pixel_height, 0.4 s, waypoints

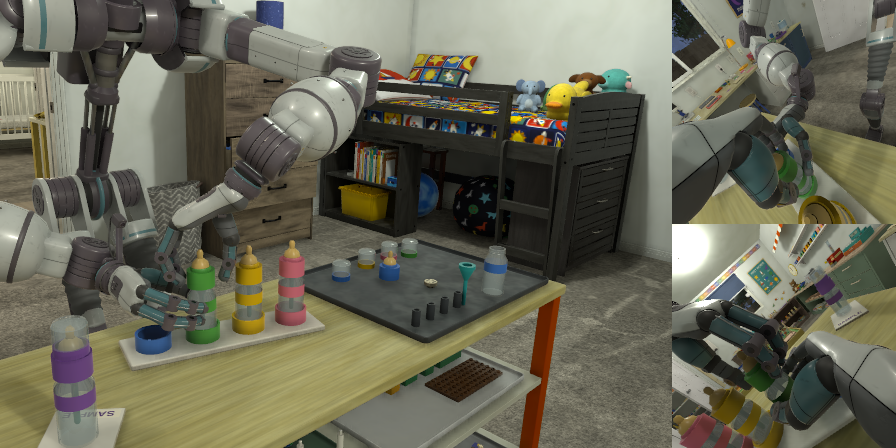R -227 435 994, 97 25 8, 8 1 -100, 42, tips 22 27 153, 31 89 154, 6 90 154. L -220 377 1000, 1 100 2, 98 -1 17, 55, tips 22 -21 153, 29 -96 154, 5 -96 154. Base. Camera 509, 1 27 96, 100 -4 0

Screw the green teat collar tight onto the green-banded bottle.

R197303075500500500485t503535490i499477493m500487496 L199271134498435501499t500500500i500500500m500500500 B500500500
